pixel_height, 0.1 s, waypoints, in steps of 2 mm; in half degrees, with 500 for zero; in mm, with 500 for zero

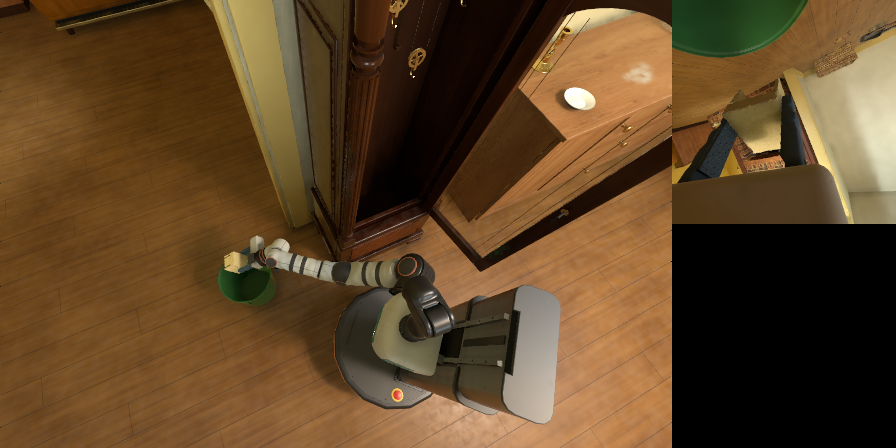R -378 1210 322, -81 53 -23, 19 -13 -97, 61. Camera 1630, 1 92 40, 100 -1 0

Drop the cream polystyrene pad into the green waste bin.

R248272180499504497466
